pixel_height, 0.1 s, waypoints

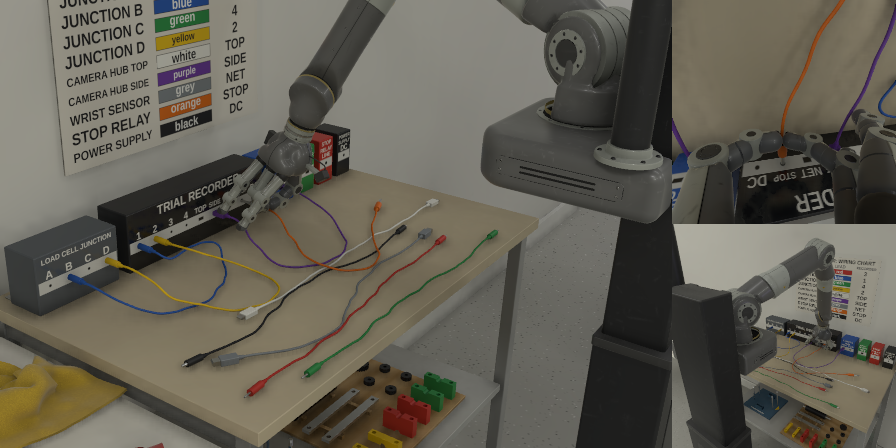R -126 711 1716, -36 93 7, -61 -17 -77, 0, tips 0 -14 159, 30 97 176, 0 8 162, -30 95 177. Base. Camera 761, 1 40 92, 100 -3 0

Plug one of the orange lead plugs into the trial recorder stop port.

R262207050501500502500t500505497i500500500m500491495r500500500 B501500500
